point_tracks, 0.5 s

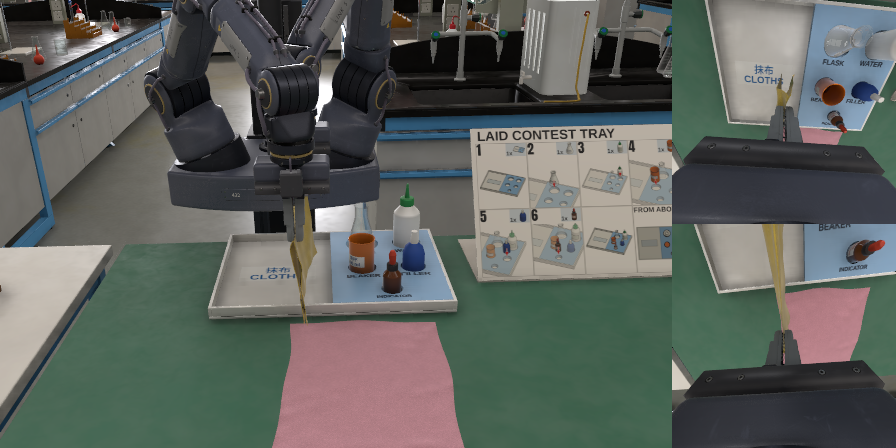R -64 13 983, 2 91 42, 100 -2 1, 2. L -64 -65 1160, 2 91 41, 100 -3 0, 2. Base. Camera 1404, -2 -91 -41
0: (290.7, 158.5, 0.933)
1: (287.2, 231.6, 0.983)
2: (301.4, 231.3, 0.983)
10: (297.3, 124.4, 1.111)
11: (306.5, 187.7, 1.160)
12: (294.5, 188.1, 1.160)
base: (0.000, 0.000, 0.000)

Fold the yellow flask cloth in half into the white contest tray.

0: (289.9, 158.9, 0.931)
1: (287.2, 232.3, 0.980)
2: (300.0, 232.1, 0.980)
10: (297.0, 124.8, 1.111)
11: (305.5, 188.0, 1.160)
12: (294.6, 188.3, 1.160)
base: (-0.001, 0.001, 0.000)
